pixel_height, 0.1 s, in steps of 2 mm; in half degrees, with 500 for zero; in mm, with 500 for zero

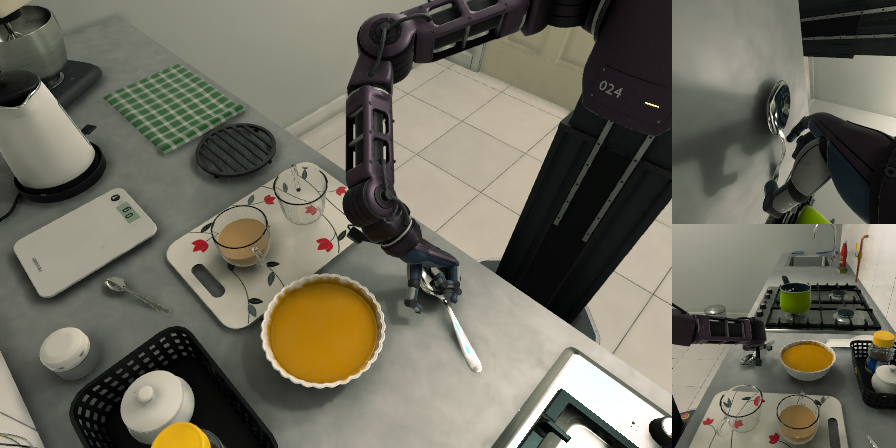R 137 612 344, 13 65 -75, 89 26 38, 38, tips 13 5 96, 13 75 96, 5 36 62, -8 34 53, -18 33 49. Camera 1539, -3 76 65, 100 4 0

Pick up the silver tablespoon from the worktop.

R436305463500500500501t500499500i500500500m500500501r500500502l500500501
